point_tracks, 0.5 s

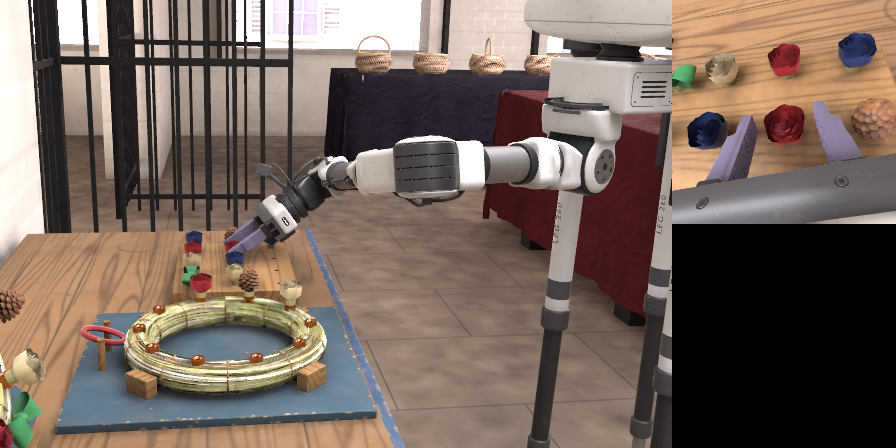R -193 44 1510, -80 59 -7, -27 -25 93, 54. Base. Camera 482, 2 -97 -26
0: (284.0, 208.7, 1.519)
1: (235.4, 251.9, 1.476)
2: (229.4, 240.9, 1.544)
base: (0.000, 0.000, 0.000)

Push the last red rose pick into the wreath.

0: (283.5, 210.2, 1.519)
1: (234.0, 251.7, 1.487)
2: (229.8, 243.9, 1.534)
